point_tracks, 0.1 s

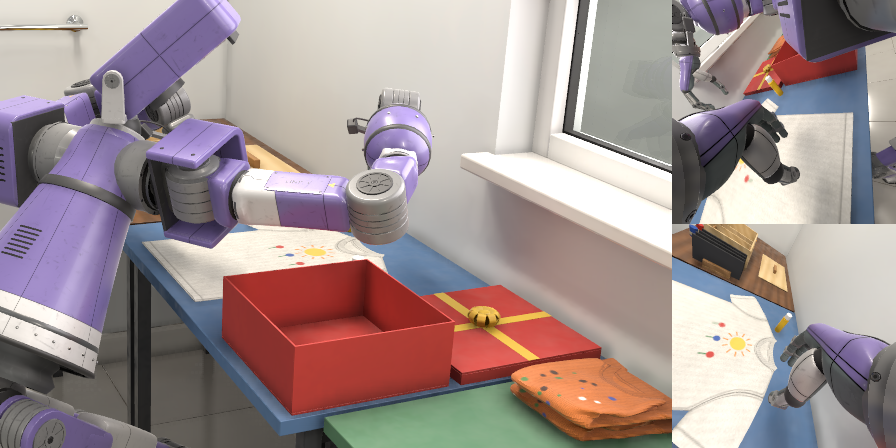R 78 -54 2055, -6 95 31, -7 -31 95, 51, tips 15 13 124, 21 80 125, 4 80 125, -12 81 122. L -240 -20 2031, -5 95 32, -91 -17 37, 51, tips 15 -14 124, 21 -80 125, 4 -80 125, -12 -80 122. Base. Camera 753, 6 -95 -32
0: (380.0, 134.4, 2.018)
1: (377.6, 200.5, 2.021)
2: (373.6, 189.9, 2.089)
3: (0.015, 0.013, 0.124)
4: (0.021, 0.080, 0.125)
5: (0.004, 0.080, 0.125)
6: (-0.012, 0.081, 0.122)
10: (209.5, 151.4, 1.992)
11: (192.5, 209.2, 2.044)
12: (225.1, 215.6, 2.017)
13: (0.015, -0.014, 0.124)
14: (0.021, -0.080, 0.125)
15: (0.004, -0.080, 0.125)
16: (-0.012, -0.080, 0.122)
base: (0.000, 0.000, 0.000)

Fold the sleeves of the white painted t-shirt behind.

0: (380.3, 139.6, 2.033)
1: (378.9, 205.2, 2.037)
2: (373.0, 194.5, 2.104)
3: (0.015, 0.014, 0.124)
5: (0.004, 0.080, 0.124)
6: (-0.012, 0.080, 0.122)
10: (207.3, 158.8, 1.980)
11: (191.2, 216.1, 2.035)
12: (220.9, 224.1, 2.000)
